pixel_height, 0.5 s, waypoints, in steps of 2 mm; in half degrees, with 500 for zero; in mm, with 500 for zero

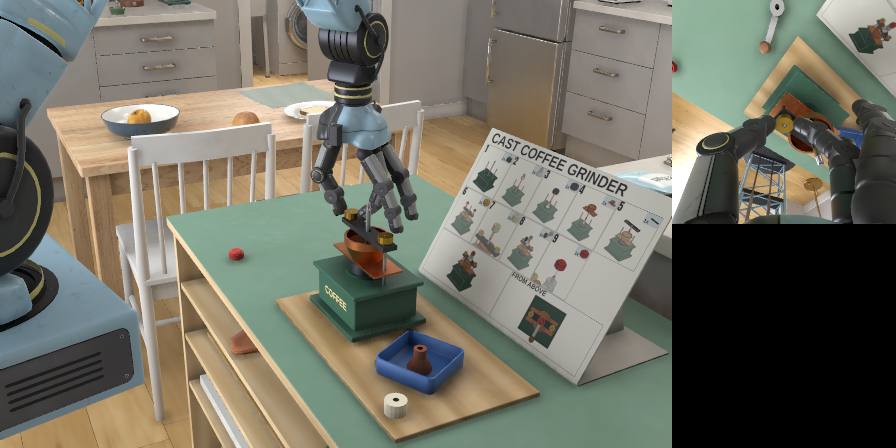R 28 475 1193, 0 100 0, 88 0 -48, 21, tips 0 -23 176, 30 95 176, 0 22 179, -30 95 177. Camera 1445, 0 39 92, 100 0 0

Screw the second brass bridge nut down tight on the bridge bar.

R350204485500500500513t500494500i500518490m500507500r500518490
